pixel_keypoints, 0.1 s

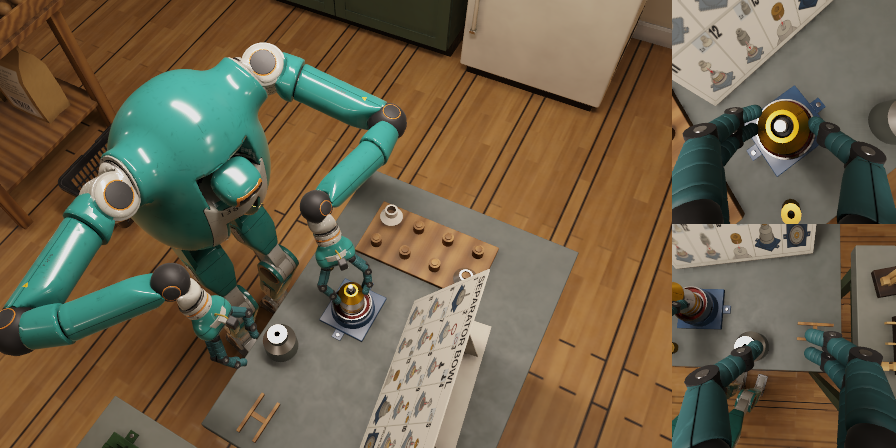R -188 254 1279, 50 63 60, -43 78 -46, 46, tips 0 -32 145, 12 31 146, -12 31 147. L 34 159 1437, 33 84 43, -92 39 -6, 53, tips 0 36 146, 12 -32 146, -12 -36 147. Base. Camera 1397, -7 -54 -84

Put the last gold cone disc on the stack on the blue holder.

R373634500418658501400703499t500501501i500500500m500500500 L497538504502608503525594503t500497499i500500500m500505499
